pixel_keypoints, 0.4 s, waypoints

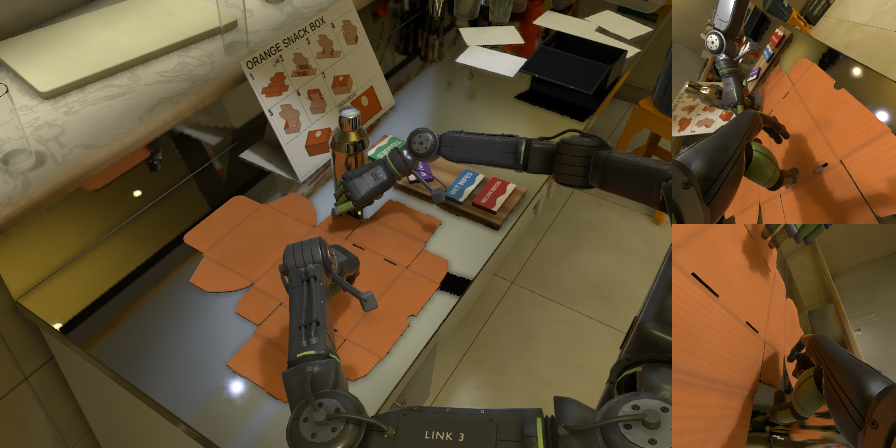R 25 -25 1348, -41 45 79, -77 30 -56, 30, tips 16 16 107, 16 78 107, 6 44 74, -10 41 66, -22 39 60. L -5 126 1132, -18 63 76, -55 57 -61, 47, tips 15 -16 125, 24 -78 125, 6 -78 125, -10 -40 66, -21 -39 59. Base. Camera 911, -1 -74 -67

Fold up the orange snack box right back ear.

R535439499t500500500i500499500m500501501r500500500l500500500 L509544500485623499507584502t499500500i500498500m500501500r500500500l500500500 B500500500
